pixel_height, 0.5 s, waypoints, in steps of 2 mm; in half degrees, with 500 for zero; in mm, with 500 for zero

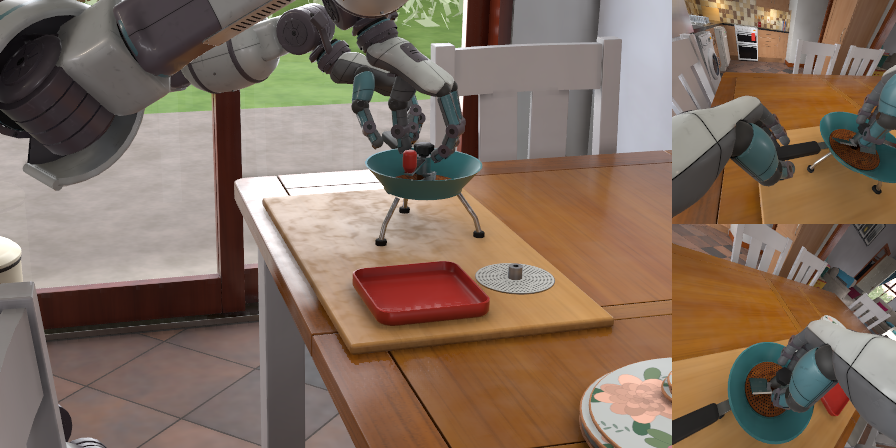R 138 470 1674, 1 100 0, 82 0 -57, 44, tips 21 26 153, 33 90 154, 9 90 154. L 97 505 1847, 14 79 -60, -97 0 -24, 30, tips 21 -32 153, 30 -83 154, 5 -83 154. Camera 1406, 0 34 94, 100 -1 0

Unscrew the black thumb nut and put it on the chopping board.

R423142469500562500499t500500500i500500500m500500500 L390136450500500500501t500500500m500500500
